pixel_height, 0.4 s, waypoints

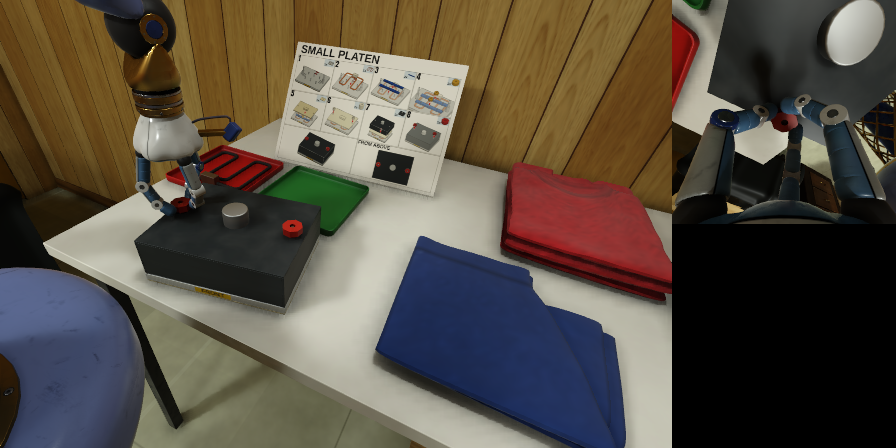R -228 319 466, 0 100 0, -23 0 -97, 22, tips 0 -17 145, 16 -5 143, -8 22 145. Camera 416, 4 60 80, 100 -7 0

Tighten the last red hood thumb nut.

R180200098500500500503t500499500i502501500m499500500
